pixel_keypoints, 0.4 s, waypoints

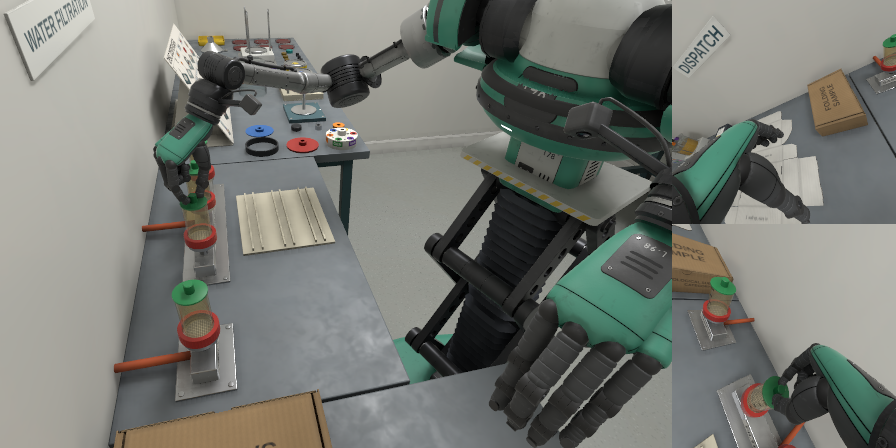R -259 -52 744, -3 80 60, -68 42 -60, 5, tips 15 32 124, 16 59 125, 7 44 68, -10 41 61, -22 40 55. L 180 120 348, -4 80 59, 82 -31 48, 96, tips 15 12 123, 21 -106 124, 4 -106 125, -13 -107 122, -28 -104 102. Camera 585, 3 -80 -60

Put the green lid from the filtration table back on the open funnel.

R344328478371420490342434470t500480501i499522501m500500502r500499503l501499503 L774551500
